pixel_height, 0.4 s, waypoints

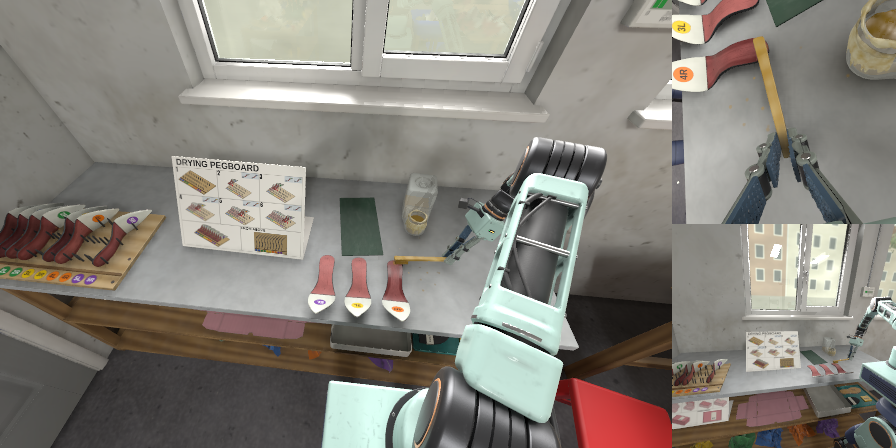R 360 719 494, -42 89 -18, 5 22 97, 13. Base. Head 6 49. Camera 762, 0 75 66, 100 0 0

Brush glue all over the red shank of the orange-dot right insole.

R438254044500500500496 E499500
